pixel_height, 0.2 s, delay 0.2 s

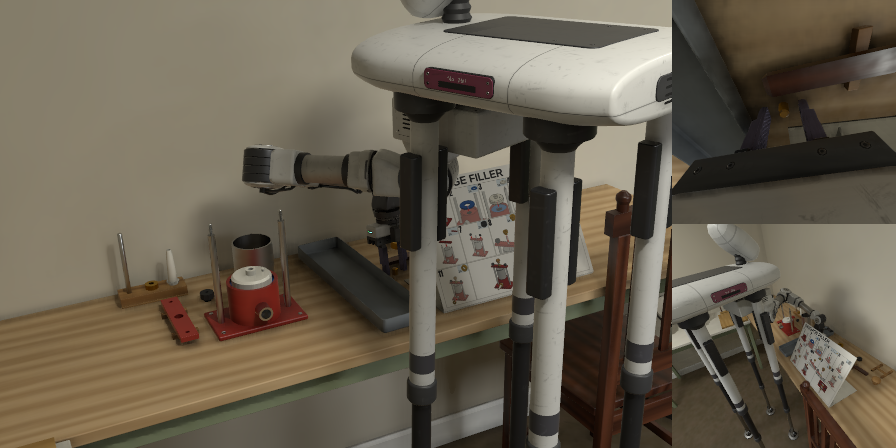R 101 877 1833, 8 99 -15, 87 0 50, 40. Base. Camera 894, -2 38 93, 100 5 0

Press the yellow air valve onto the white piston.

R394267017500500500460
